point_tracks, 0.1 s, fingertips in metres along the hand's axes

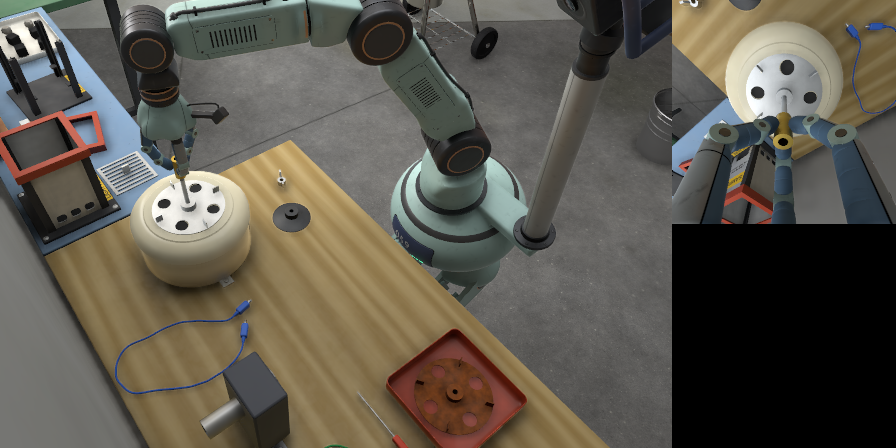R -284 -108 1000, -4 63 77, -51 65 -56, 13, tips 0 -14 146, 12 7 146, -13 7 146. Base. Camera 955, 4 -64 -77
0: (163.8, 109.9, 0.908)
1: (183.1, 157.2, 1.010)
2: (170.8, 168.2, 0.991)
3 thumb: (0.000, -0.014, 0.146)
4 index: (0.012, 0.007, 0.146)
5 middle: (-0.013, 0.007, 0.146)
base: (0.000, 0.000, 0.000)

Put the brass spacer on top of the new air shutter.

0: (164.2, 111.7, 0.911)
1: (181.1, 160.9, 1.009)
2: (173.7, 167.5, 0.998)
3 thumb: (0.000, -0.004, 0.141)
4 index: (0.001, 0.000, 0.139)
5 middle: (-0.002, -0.001, 0.139)
